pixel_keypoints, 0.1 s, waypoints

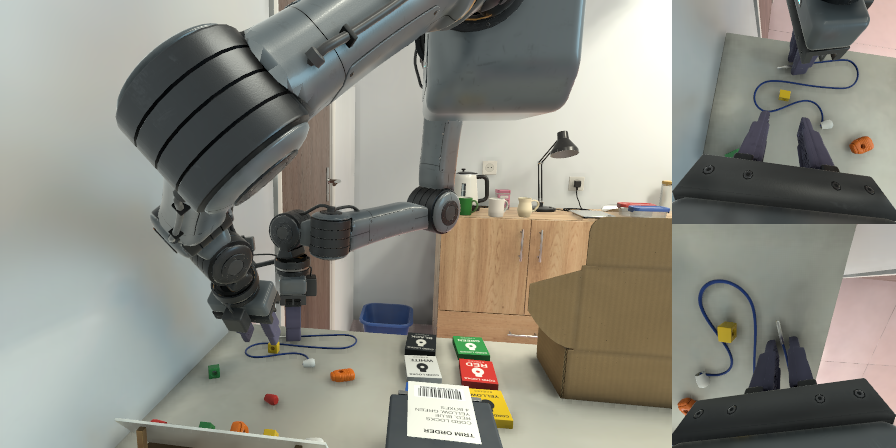R -85 215 882, 0 98 18, -10 -18 98, 16. L -128 186 755, 15 70 70, 97 4 -24, 39. Base. Camera 380, 0 -98 -18

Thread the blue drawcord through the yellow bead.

R456574501457664508457658493 L404599499 B500500500
